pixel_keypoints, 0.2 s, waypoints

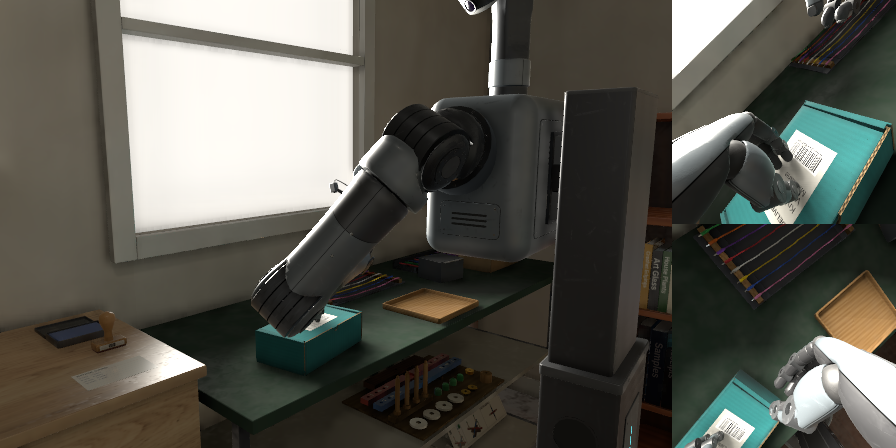R 33 88 1360, -38 78 -50, 36 62 69, 16, tips 17 31 123, 25 63 125, 6 63 125, -13 40 66. L -56 209 1227, 0 99 15, 57 12 -81, 25, tips 17 -26 124, 25 -68 125, 6 -68 124, -13 -40 67. Base. Camera 1296, 0 -99 -16

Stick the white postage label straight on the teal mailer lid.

R528496499509545501513554497t500501500i500500500m500500500r500500500 L475556498481634499471627499t500500500i500500500m500500500r500500500 B500500500
